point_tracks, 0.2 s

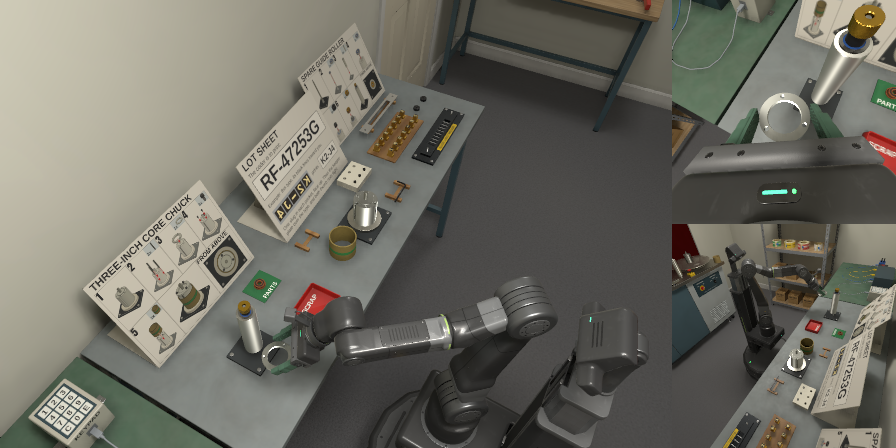R -135 304 1215, -70 48 53, -3 -76 65, 74. Base. Camera 1293, 0 -65 -76
0: (311.6, 334.1, 1.151)
1: (276.3, 371.8, 1.185)
2: (278.1, 334.8, 1.246)
base: (0.000, 0.000, 0.000)

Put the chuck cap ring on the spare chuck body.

0: (313.0, 341.6, 1.188)
1: (279.6, 377.7, 1.222)
2: (279.1, 345.3, 1.276)
